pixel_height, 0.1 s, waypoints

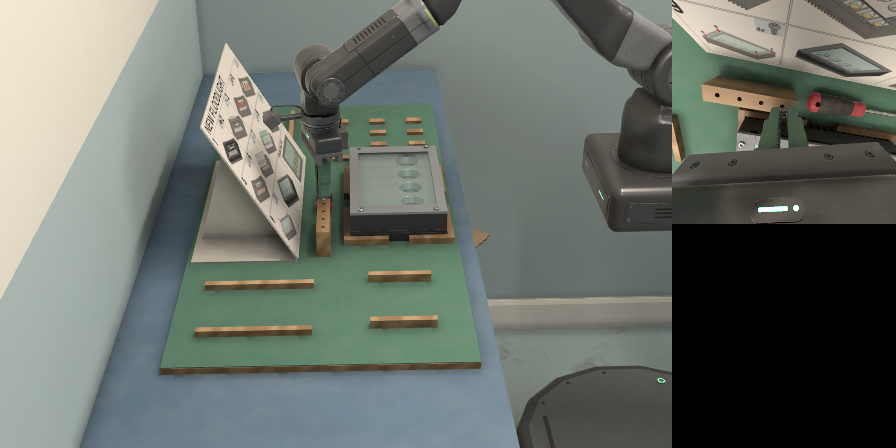R -47 839 1640, 0 100 0, -27 0 96, 8. Base. Camera 932, -1 49 87, 100 3 0

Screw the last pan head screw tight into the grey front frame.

R331171102500431500492 B500500500
